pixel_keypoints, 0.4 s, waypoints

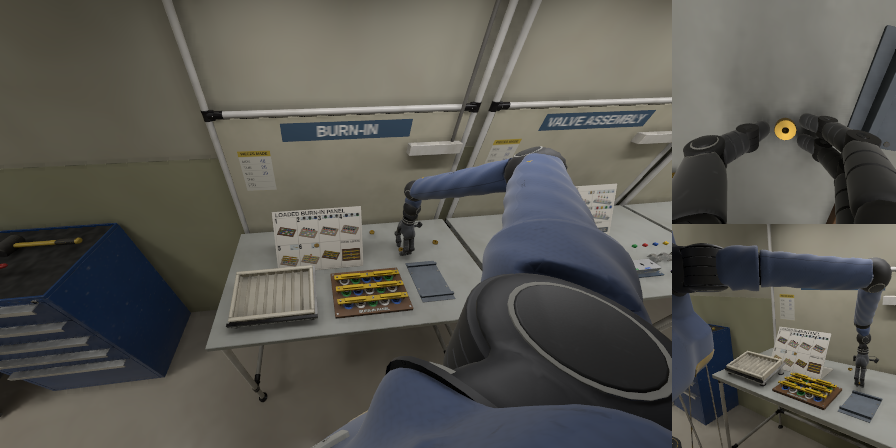R 350 128 1196, 0 77 64, 24 62 -75, 37, tips 0 -30 176, 15 29 178, -15 29 178. Base. Camera 889, 0 -77 -64

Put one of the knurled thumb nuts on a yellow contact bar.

R568510501563531496565539506t500509500i500490500m500490500 B500500500
